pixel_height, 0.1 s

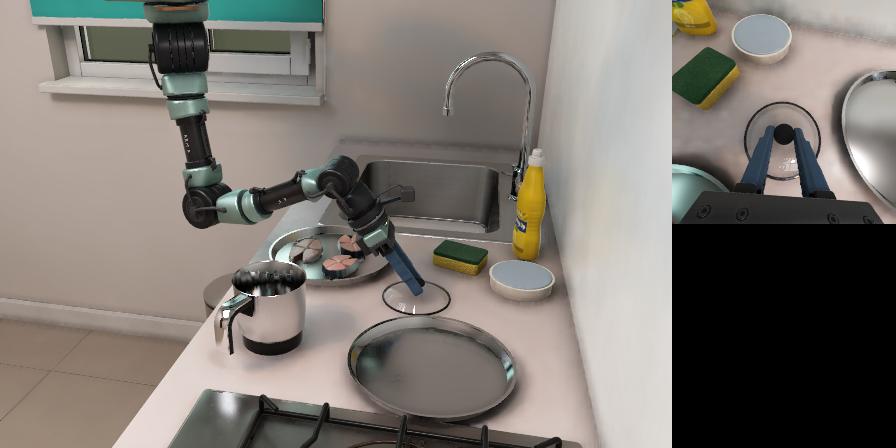R 141 572 1009, 57 82 -7, -11 0 -99, 27. Camera 603, 0 41 91, 100 1 0

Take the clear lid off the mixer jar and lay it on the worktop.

R415282031500500500526
